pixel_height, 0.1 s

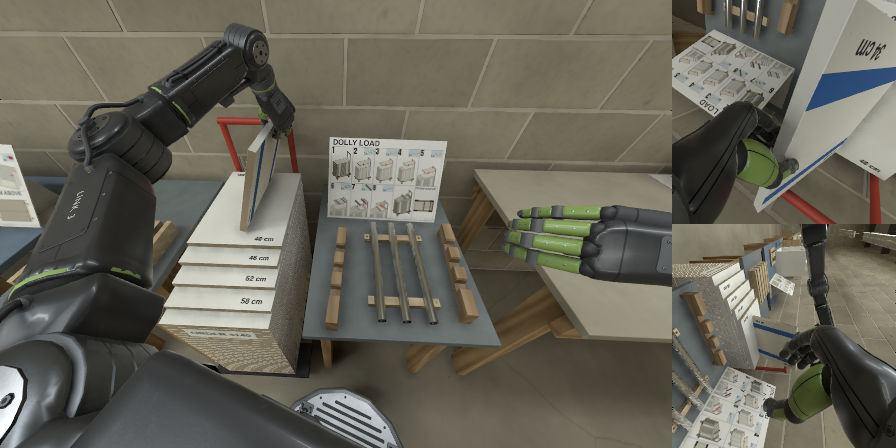R 281 248 198, -19 63 75, -98 -17 -11, 57, tips 15 11 124, 21 83 125, 3 82 126, -12 82 122, -28 84 110. L -188 275 643, -44 65 62, -75 -65 14, 14, tips 16 -31 124, 21 -63 126, 4 -59 126, -12 -54 120, -28 -55 109. Base. Head 21 46. Camera 633, 0 72 70, 100 0 0

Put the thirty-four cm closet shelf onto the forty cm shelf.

R535245385500500500501t500500500m500500500r500500500l500499500 L277134342501500509486t494469486i499527488m501506498r500502499 B500500500
